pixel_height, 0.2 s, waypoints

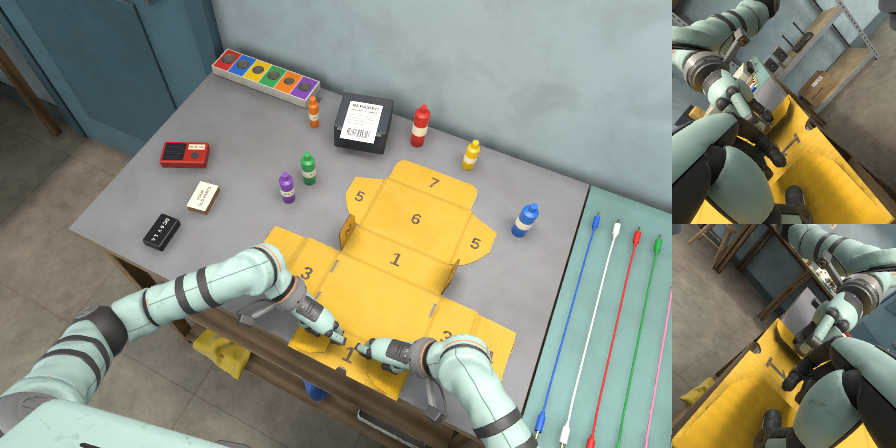R 64 891 242, -19 98 10, -87 -21 44, 12, tips 15 22 91, 14 56 92, 5 37 62. L -25 891 285, 19 98 -9, -87 21 45, 12, tips 14 -22 91, 15 -56 92, 5 -37 62. Base. Camera 903, -1 86 51, 100 1 0

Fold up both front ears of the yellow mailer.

R378358036500500500501t500500500i500500500m500500500 L324332035500500500499t500500500i500500500m500500501 B500500500
